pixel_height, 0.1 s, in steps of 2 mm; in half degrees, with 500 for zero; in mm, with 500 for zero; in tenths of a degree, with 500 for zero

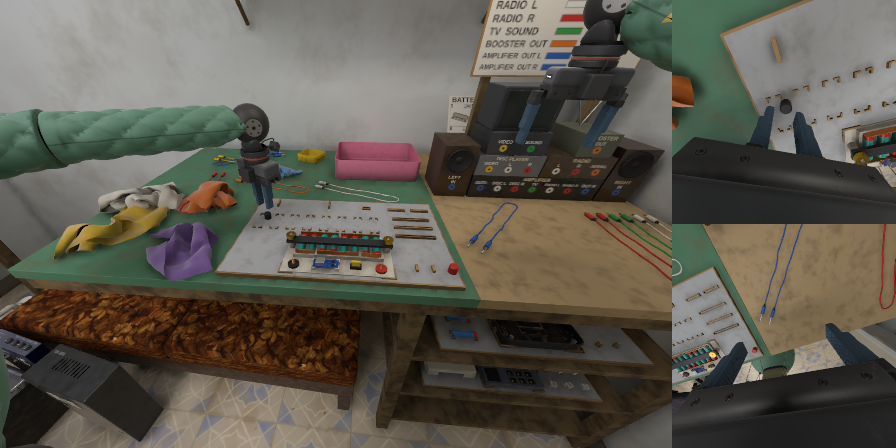R 436 144 501, 0 100 0, 98 0 -21, 110. L -200 347 603, 0 100 0, 82 0 -57, 28. Base. Camera 1231, 0 57 82, 100 0 0

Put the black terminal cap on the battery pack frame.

R554138544500500500500 L265204438501500500500 B500500500
